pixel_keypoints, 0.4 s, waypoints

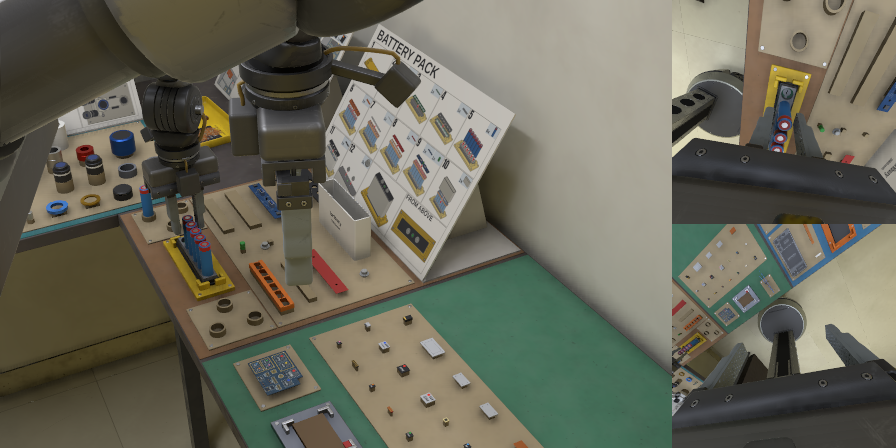R -35 2 740, 1 83 55, 10 55 -83, 110. L -242 -2 1461, 2 83 56, 89 -26 37, 29. Base. Camera 868, -1 -83 -55

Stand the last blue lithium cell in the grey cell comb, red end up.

R451305500 L340378493 B500500500
